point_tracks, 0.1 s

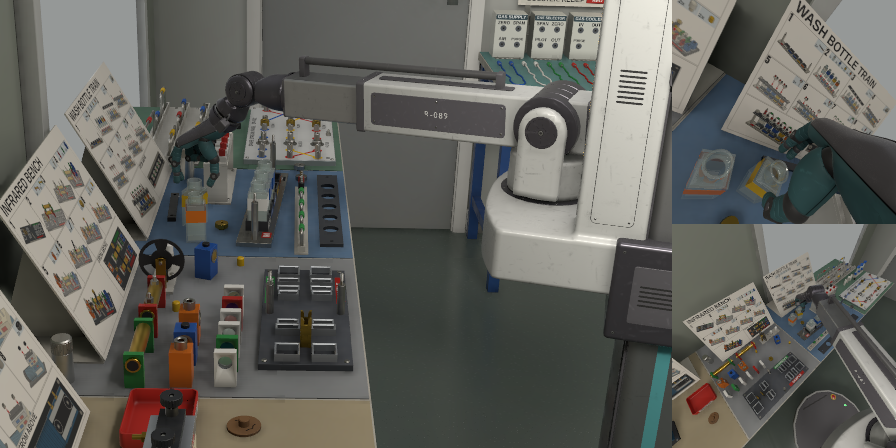R -295 -95 2159, -4 92 39, -95 -15 28, 56, tips 15 12 122, 24 83 123, 6 83 123, -8 31 79, -18 32 70. Base. Camera 849, 3 -92 -38
0: (192.3, 122.0, 2.113)
1: (210.1, 179.9, 2.149)
2: (176.7, 174.8, 2.170)
3: (0.015, 0.012, 0.122)
4: (0.024, 0.083, 0.123)
5: (0.006, 0.083, 0.123)
6: (-0.008, 0.031, 0.079)
7: (-0.018, 0.032, 0.070)
base: (0.000, 0.000, 0.000)

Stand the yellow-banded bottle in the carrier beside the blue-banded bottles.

0: (192.5, 131.9, 2.120)
1: (210.3, 189.5, 2.156)
2: (177.0, 184.2, 2.177)
6: (-0.008, 0.032, 0.077)
7: (-0.018, 0.032, 0.071)
